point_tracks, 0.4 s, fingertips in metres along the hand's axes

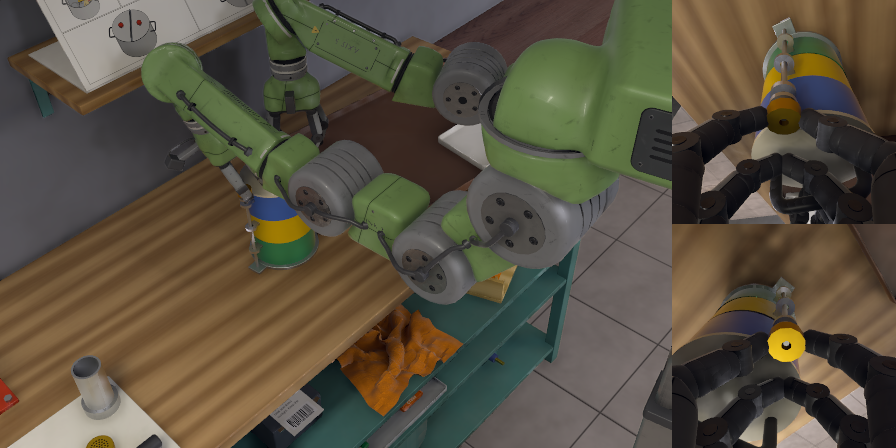R -64 -127 1358, 7 79 61, 100 -6 -4, 18, tips 18 -15 145, 18 19 147, -18 4 145, -18 -5 145. L -139 -70 1291, 36 58 73, -45 -58 68, 17, tips 18 16 146, 18 -17 146, -18 -5 145, -18 4 145. Base. Camera 997, -6 -74 -67
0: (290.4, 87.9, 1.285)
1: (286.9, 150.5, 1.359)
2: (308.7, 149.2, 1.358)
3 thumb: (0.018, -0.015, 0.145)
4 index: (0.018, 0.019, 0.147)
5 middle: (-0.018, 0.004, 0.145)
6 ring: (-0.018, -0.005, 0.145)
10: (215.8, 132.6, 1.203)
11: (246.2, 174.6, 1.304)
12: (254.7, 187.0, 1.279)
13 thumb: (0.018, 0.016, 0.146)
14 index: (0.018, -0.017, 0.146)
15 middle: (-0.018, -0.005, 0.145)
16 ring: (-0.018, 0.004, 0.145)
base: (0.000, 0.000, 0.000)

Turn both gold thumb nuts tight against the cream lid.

0: (290.2, 87.8, 1.285)
1: (290.0, 149.7, 1.360)
2: (303.3, 150.1, 1.357)
3 thumb: (0.018, 0.004, 0.136)
4 index: (0.017, -0.010, 0.133)
5 middle: (-0.018, -0.021, 0.129)
6 ring: (-0.018, 0.021, 0.129)
10: (216.0, 132.0, 1.203)
11: (247.9, 176.5, 1.299)
12: (253.2, 184.0, 1.283)
13 thumb: (0.018, -0.014, 0.129)
14 index: (0.019, 0.028, 0.116)
15 middle: (-0.018, 0.035, 0.112)
16 ring: (-0.018, -0.037, 0.112)
